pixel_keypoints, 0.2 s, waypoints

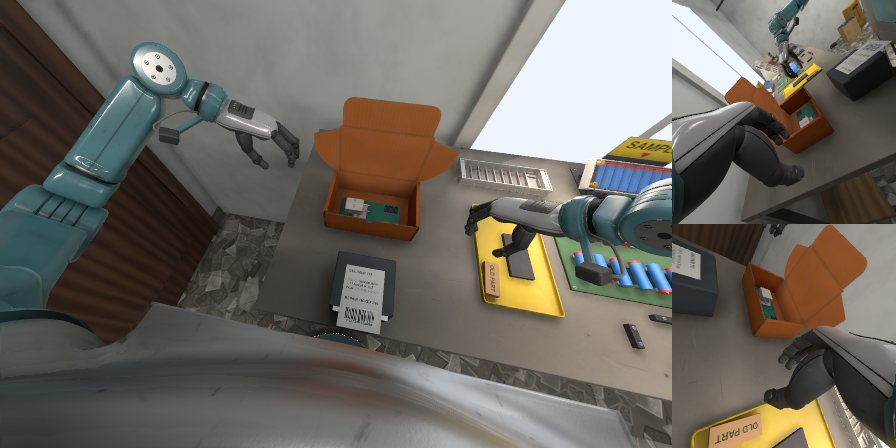R 300 33 451, -1 55 83, -54 -71 46, 46, tips 14 16 125, 21 77 126, 4 78 125. L -128 -134 488, 21 50 84, -98 8 19, 46, tips 15 -16 124, 21 -77 125, 4 -78 125. Base. Camera 1303, 0 -51 -86

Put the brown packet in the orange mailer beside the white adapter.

R718533448686586478648561451t500499500i500499500m500499500 L411332500428410500454404503t500500500i500499500m500499500 B500500500
